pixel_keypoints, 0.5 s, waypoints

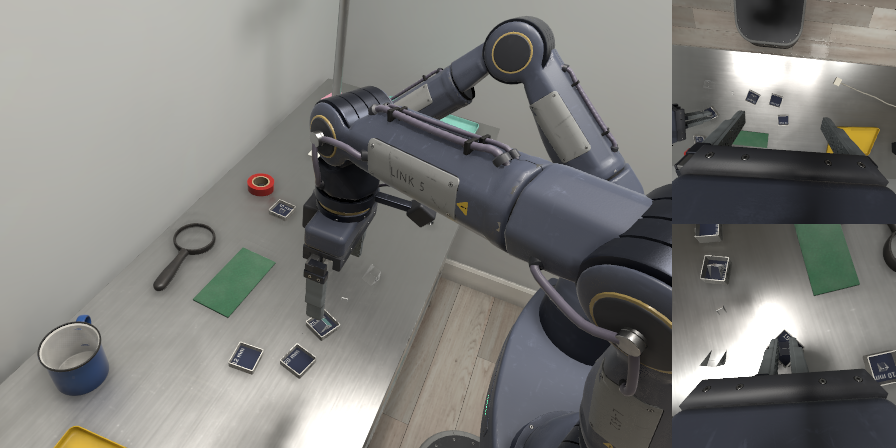R -22 36 1062, -37 89 28, -80 -45 39, 14. L 0 67 672, -8 73 67, -42 59 -69, 110. Camera 780, 8 -73 -68

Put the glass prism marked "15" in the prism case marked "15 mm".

R509451506493535507482525505 L508470500477630500519530500
